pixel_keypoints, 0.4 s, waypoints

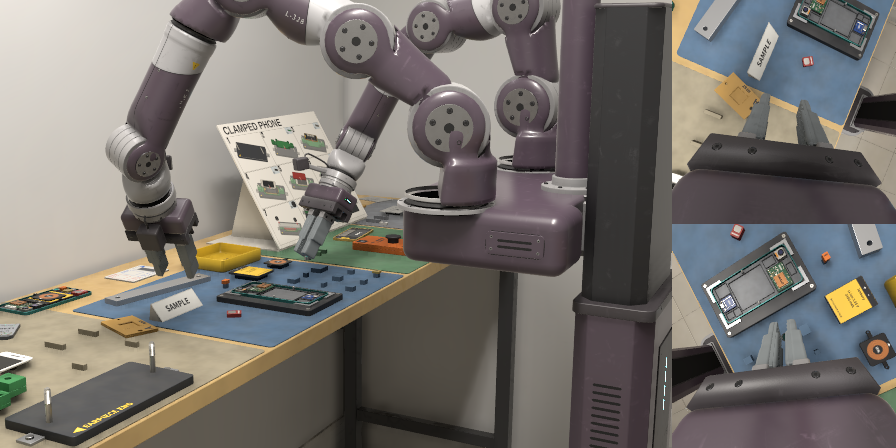R -55 46 1718, -41 89 -20, -67 -15 73, 11. L -243 63 1422, 13 72 69, 97 6 -24, 39. Base. Camera 455, 0 -98 -20

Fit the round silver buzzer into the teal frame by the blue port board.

R494468460480562454468559449 L320475500358563500323559500 B500501500
